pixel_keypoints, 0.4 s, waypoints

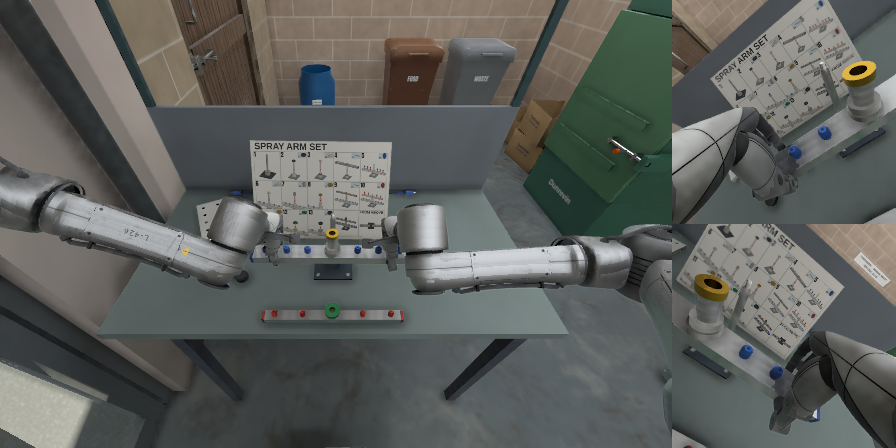R 125 75 672, 0 71 71, 0 -71 71, 22, tips 15 23 122, 17 74 123, 7 49 67, -11 47 60. L -141 67 666, 0 71 71, 1 71 -71, 22, tips 14 -23 134, 16 -74 135, 7 -49 68, -12 -47 60. Base. Head -1 45. Camera 663, 0 -71 -71

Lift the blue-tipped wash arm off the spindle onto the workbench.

R552539586547588584546575566t500512497i502488496m500500500r500500500 L438533586445584584447571566t499482496i502518495m500501500r500501500 B500500500
